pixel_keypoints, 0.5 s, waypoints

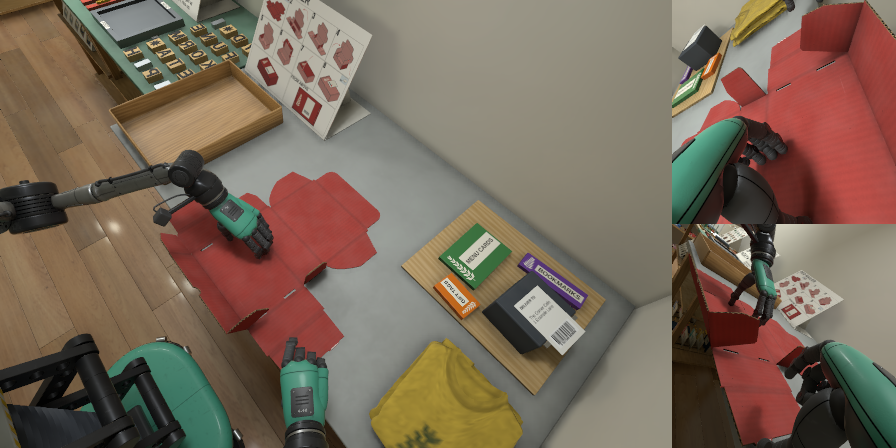R -75 263 637, -8 6 100, -7 -100 5, 47, tips 15 4 123, 15 89 124, 6 44 75, -10 40 66, -22 39 60. L -213 50 801, -4 52 85, -87 -43 23, 71, tips 15 -3 124, 20 -88 125, 4 -89 125, -12 -90 122, -28 -92 108. Base. Camera 734, 4 -52 -85

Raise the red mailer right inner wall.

R454743565458734553456677554t500500500i500500500m500500500r500499500l500500500 L398495521395523516423547519t500497500i500501500m500500500r500500500l501500500 B500500500
